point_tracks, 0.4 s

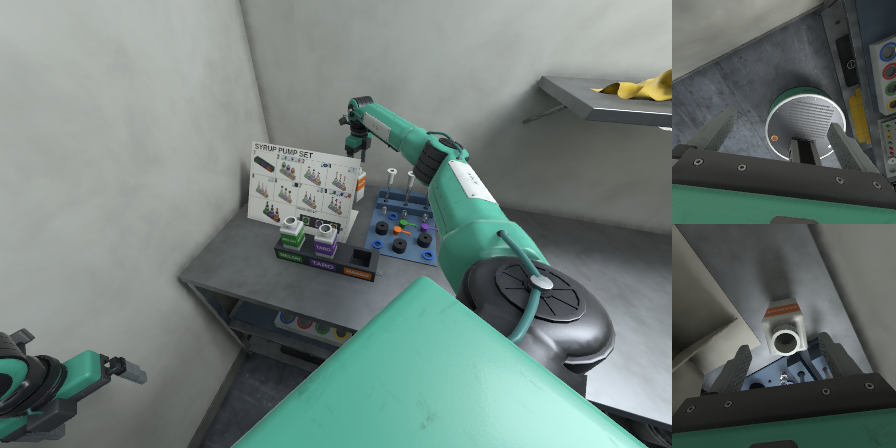R 85 -244 907, -1 71 70, 62 -55 56, 82. L -423 321 403, 0 72 70, 77 -44 46, 110. Base. Head -40 44. Camera 631, 0 -71 -70
0: (358.2, 133.4, 0.822)
1: (348.4, 168.0, 0.879)
2: (362.9, 158.0, 0.935)
10: (38.5, 387.7, 0.319)
11: (142.0, 374.2, 0.433)
12: (51.0, 432.8, 0.373)
base: (0.000, 0.000, 0.000)
head: (-0.690, 0.771)

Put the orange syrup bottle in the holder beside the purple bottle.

0: (357.8, 147.0, 0.861)
1: (348.6, 179.4, 0.915)
2: (362.2, 169.2, 0.973)
10: (38.7, 387.5, 0.320)
11: (142.1, 374.1, 0.433)
12: (51.1, 432.6, 0.373)
